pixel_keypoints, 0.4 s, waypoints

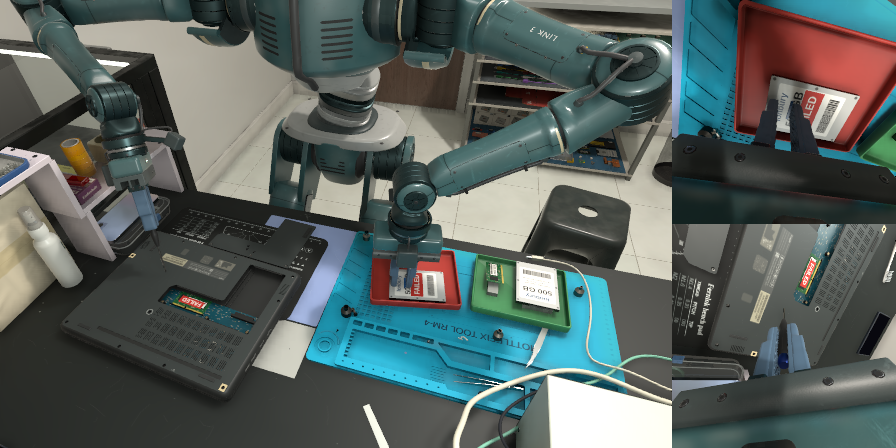R -334 -4 760, 16 94 31, 25 27 -93, 10. L 120 101 774, 2 75 67, 99 6 -9, 16. Base. Camera 625, -3 -74 -67

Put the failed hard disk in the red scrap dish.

R294397498316493493313498505 L576503491580577491557574492 B499500500
